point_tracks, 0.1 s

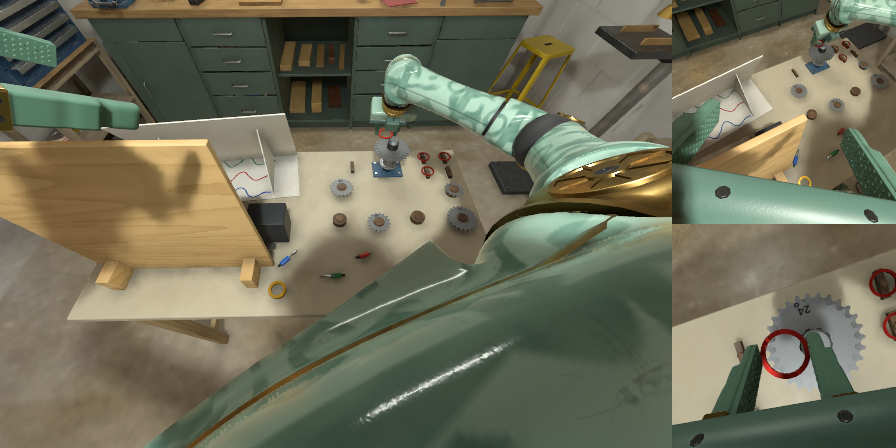R 148 -274 713, 3 13 99, 100 7 -4, 42. L -227 -125 212, 39 -27 88, 80 57 -18, 110. Base. Camera 620, 0 -53 -85
0: (393.7, 104.8, 0.594)
1: (374.7, 129.2, 0.715)
2: (395.7, 130.4, 0.712)
10: (-292.5, 10.6, 0.106)
11: (123.2, 116.9, 0.200)
12: (31.6, 47.1, 0.223)
base: (0.000, 0.000, 0.000)

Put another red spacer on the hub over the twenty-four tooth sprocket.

0: (404.3, 107.1, 0.598)
1: (384.9, 131.1, 0.718)
2: (403.1, 132.0, 0.716)
10: (-292.9, 10.7, 0.106)
11: (123.0, 117.0, 0.200)
12: (31.2, 47.2, 0.223)
